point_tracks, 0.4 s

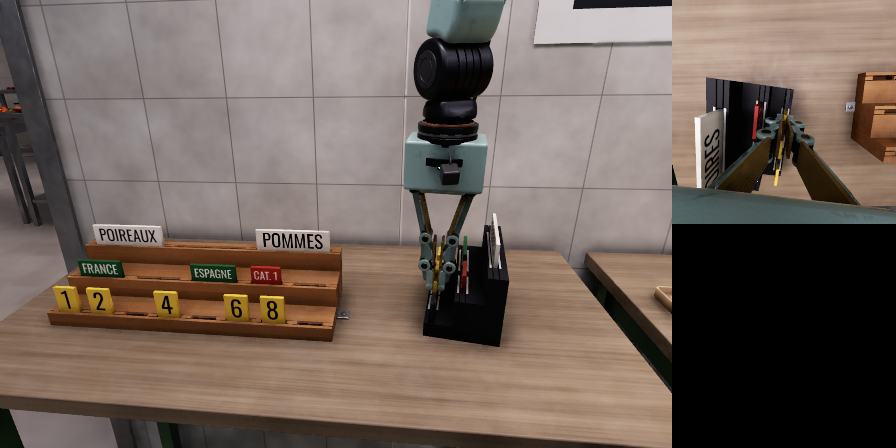R 174 89 757, 2 93 38, -96 -9 26, 5. Base. Camera 455, -2 -93 -38
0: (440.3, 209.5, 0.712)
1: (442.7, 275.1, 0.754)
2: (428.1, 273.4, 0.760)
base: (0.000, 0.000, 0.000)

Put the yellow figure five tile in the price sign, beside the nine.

0: (440.1, 213.6, 0.714)
1: (441.0, 278.6, 0.757)
2: (429.3, 277.2, 0.762)
